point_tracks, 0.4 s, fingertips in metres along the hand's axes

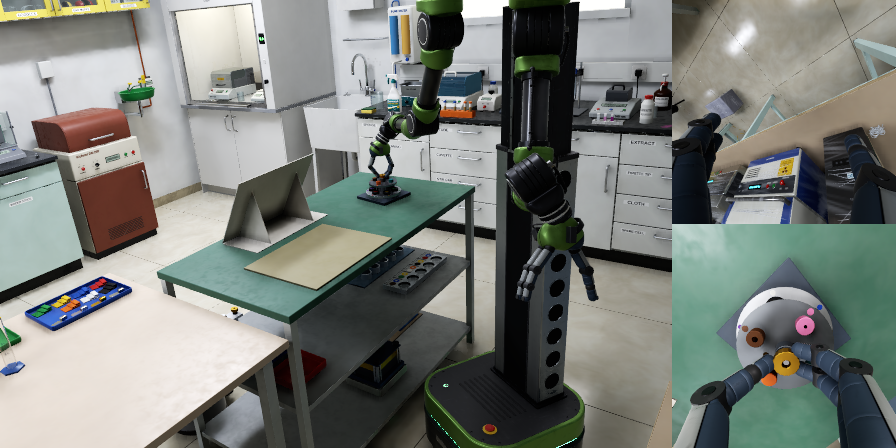R 201 -217 2488, 11 93 36, 99 -13 4, 17, tips 0 -17 144, 12 16 145, -12 18 146. L 437 136 1115, -4 100 2, 98 3 18, 126, tips 0 75 145, 12 -74 147, -12 -74 147. Base. Camera 848, -9 -92 -37
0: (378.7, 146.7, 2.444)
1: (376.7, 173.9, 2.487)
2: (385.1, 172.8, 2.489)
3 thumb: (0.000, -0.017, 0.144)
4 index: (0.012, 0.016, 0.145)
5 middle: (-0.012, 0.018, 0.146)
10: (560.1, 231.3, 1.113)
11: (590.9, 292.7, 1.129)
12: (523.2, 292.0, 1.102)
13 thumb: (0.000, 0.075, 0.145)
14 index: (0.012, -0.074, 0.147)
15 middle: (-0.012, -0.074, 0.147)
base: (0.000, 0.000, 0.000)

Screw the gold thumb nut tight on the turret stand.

0: (379.0, 146.5, 2.444)
1: (379.1, 172.8, 2.496)
2: (382.9, 173.5, 2.480)
3 thumb: (0.000, -0.004, 0.139)
4 index: (0.012, 0.006, 0.142)
5 middle: (-0.012, 0.007, 0.142)
10: (560.3, 231.4, 1.113)
11: (591.1, 292.8, 1.129)
12: (523.3, 292.0, 1.102)
